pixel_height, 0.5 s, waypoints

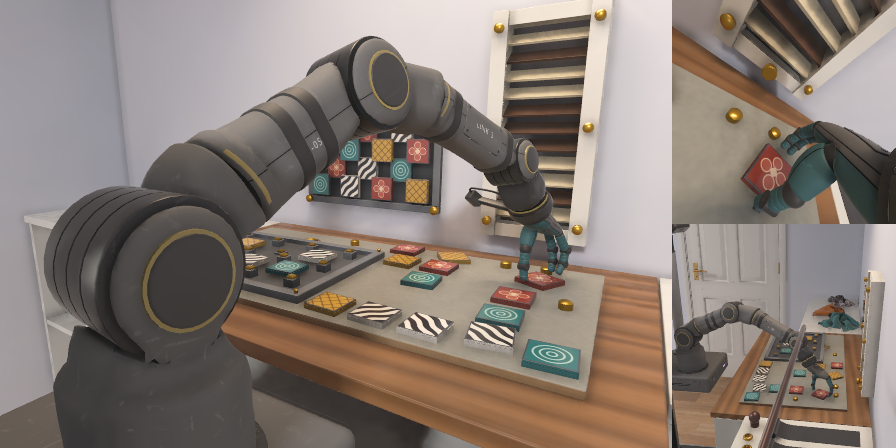R 344 236 716, 1 100 0, 88 -1 47, 65, tips 13 1 104, 18 78 105, 3 78 105. Base. Camera 270, 0 21 98, 100 1 0

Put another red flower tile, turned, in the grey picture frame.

R538276022500500500474t500508500i500488500m500491500 B500500500
